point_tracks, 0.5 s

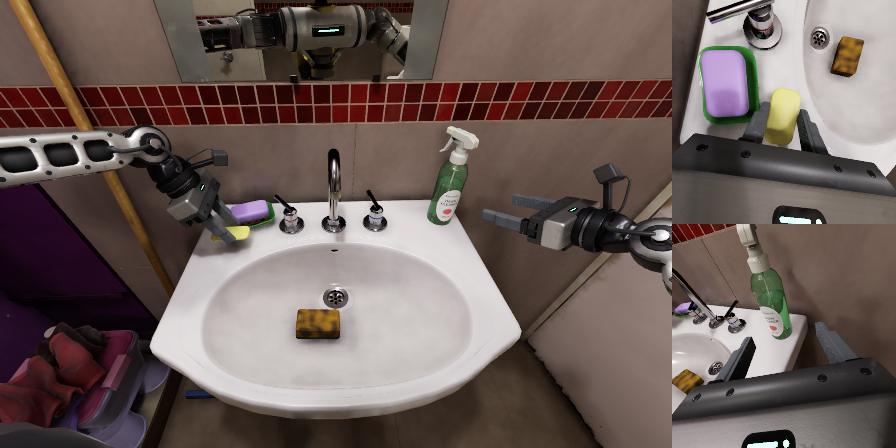R 329 -32 528, -48 -29 83, 86 -34 38, 84. L -222 11 569, 42 65 63, 9 66 -74, 39. Base. Head 17 42. Camera 1278, 0 -74 -67
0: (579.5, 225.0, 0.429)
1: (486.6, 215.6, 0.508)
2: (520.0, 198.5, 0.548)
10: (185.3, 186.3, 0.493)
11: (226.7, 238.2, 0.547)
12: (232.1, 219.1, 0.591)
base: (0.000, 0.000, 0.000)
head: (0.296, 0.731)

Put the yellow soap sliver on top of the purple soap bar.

0: (579.4, 225.0, 0.429)
1: (486.6, 215.6, 0.509)
2: (520.0, 198.5, 0.548)
10: (201.2, 160.0, 0.518)
11: (242.9, 207.0, 0.585)
12: (240.7, 193.4, 0.622)
